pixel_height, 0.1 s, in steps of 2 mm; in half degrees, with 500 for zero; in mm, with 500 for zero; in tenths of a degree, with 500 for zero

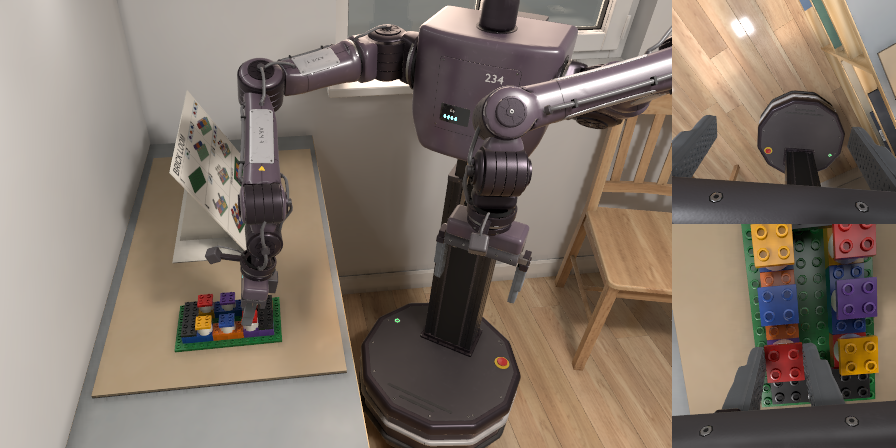R -182 857 781, -24 97 -3, -12 0 99, 31. L 226 617 633, 0 100 0, -87 0 48, 110. Base. Camera 1730, 0 62 78, 100 0 0

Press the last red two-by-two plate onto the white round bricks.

R247315432500500500469 L474280557 B500500500
